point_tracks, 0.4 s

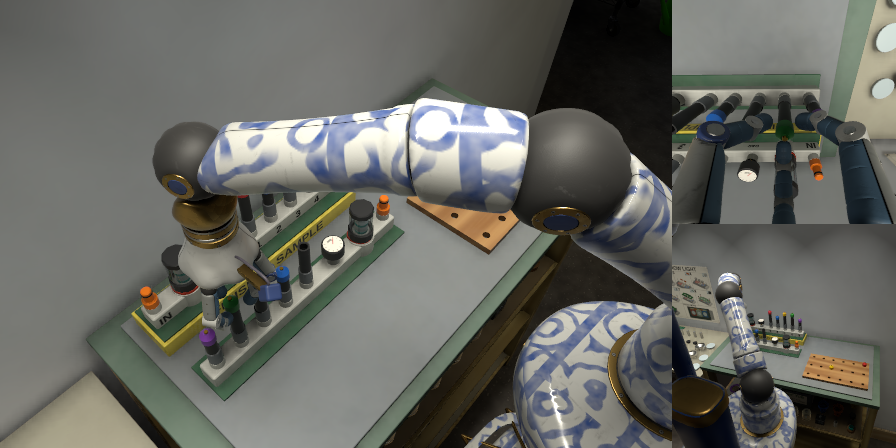R -136 100 720, 0 64 77, -96 23 -19, 29, tips 0 -22 146, 20 11 146, -20 11 146. Base. Camera 770, -1 -64 -77
0: (215.4, 244.0, 0.628)
1: (249.3, 295.2, 0.725)
2: (211.6, 304.8, 0.716)
3: (0.000, -0.022, 0.146)
4: (0.020, 0.011, 0.146)
5: (-0.020, 0.011, 0.146)
base: (0.000, 0.000, 0.000)

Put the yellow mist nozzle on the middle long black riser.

0: (214.3, 231.1, 0.612)
1: (250.1, 285.0, 0.709)
2: (209.5, 295.2, 0.699)
3: (0.000, -0.024, 0.146)
4: (0.021, 0.012, 0.146)
5: (-0.021, 0.012, 0.146)
